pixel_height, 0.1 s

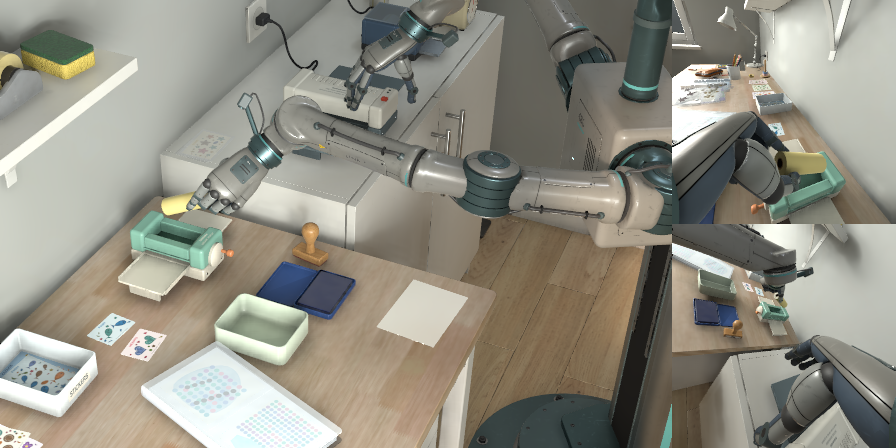R 101 1014 1816, 0 100 0, -96 0 -28, 93, tips 15 -10 122, 21 103 119, 4 105 123, -13 105 119, -28 101 98. L -220 1089 1594, -59 75 29, 43 0 90, 9, tips 15 -25 122, 16 -65 123, 7 -33 70, -8 -29 65, -17 -31 56. Camera 1233, 1 58 81, 100 -2 0

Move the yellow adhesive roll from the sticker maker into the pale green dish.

R381100219 L199200146500500500491t502483495i502515497m500500500r500500499l500500501
